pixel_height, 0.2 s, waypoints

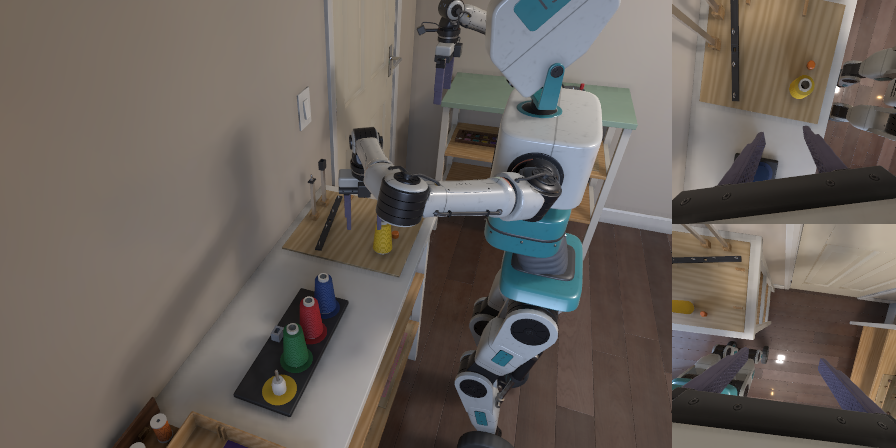R 330 599 1498, 0 100 0, 39 0 92, 128. L 50 775 1026, 0 100 6, 100 0 -5, 69. Base. Camera 947, -2 60 80, 100 3 0

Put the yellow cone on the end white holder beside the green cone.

R441092347500500500500 L373212176497489499500 B500500500
